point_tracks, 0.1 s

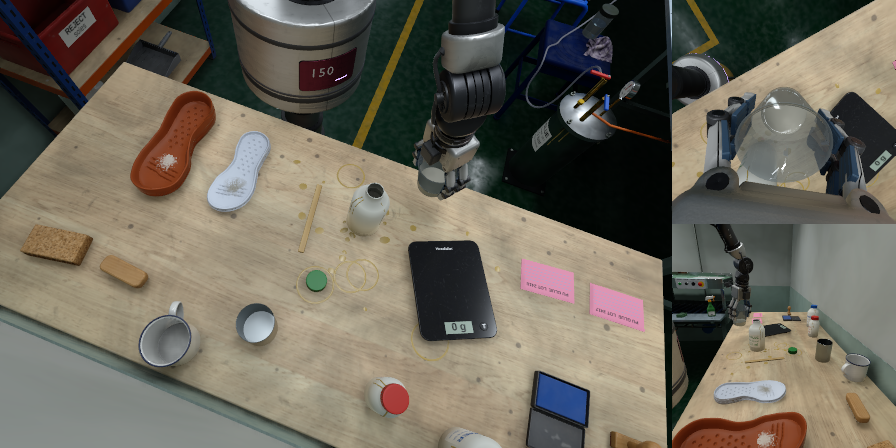R 211 -106 722, 10 30 95, 47 82 -31, 81. Camera 1650, 9 -39 -92
0: (447.8, 142.3, 0.609)
1: (422.6, 153.8, 0.738)
2: (449.9, 191.4, 0.707)

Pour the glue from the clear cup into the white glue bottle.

0: (421.3, 142.2, 0.575)
1: (410.0, 149.6, 0.704)
2: (435.6, 189.1, 0.673)
